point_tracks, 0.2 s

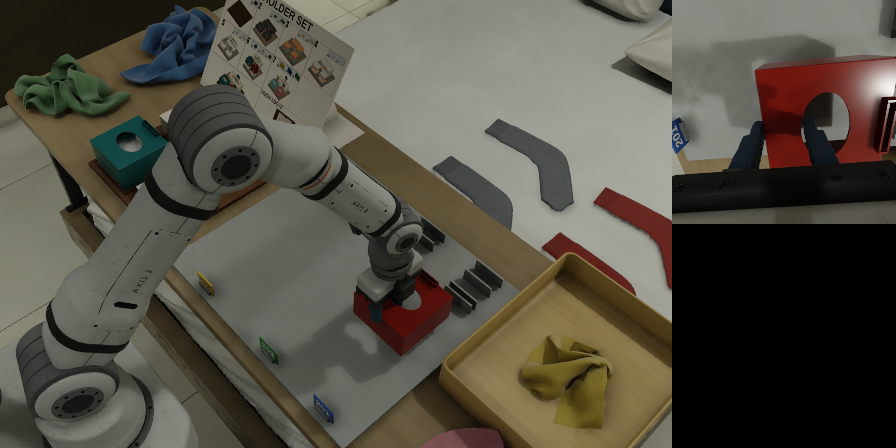R 90 148 1229, 0 65 76, 75 -51 43, 42. Camera 1145, 0 -65 -76
0: (389.5, 265.6, 1.138)
1: (373.0, 316.3, 1.216)
2: (397.9, 296.8, 1.243)

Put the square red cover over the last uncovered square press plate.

0: (358.1, 249.2, 1.144)
1: (346.2, 298.5, 1.225)
2: (366.3, 283.4, 1.246)
